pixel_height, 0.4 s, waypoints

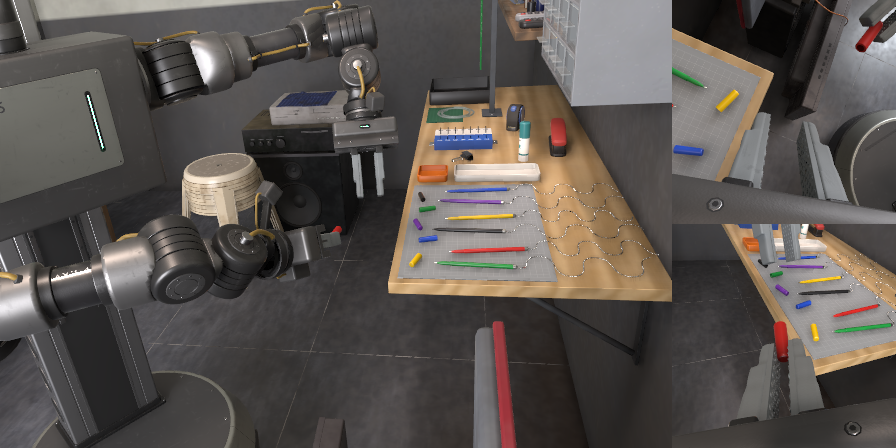R -51 422 798, 56 31 77, 82 -36 -45, 9. L 22 398 924, 0 86 -52, -100 0 0, 24. Camera 531, -4 44 90, 100 9 0

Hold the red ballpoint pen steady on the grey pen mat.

R328246105520524518491 L393195120500464499500
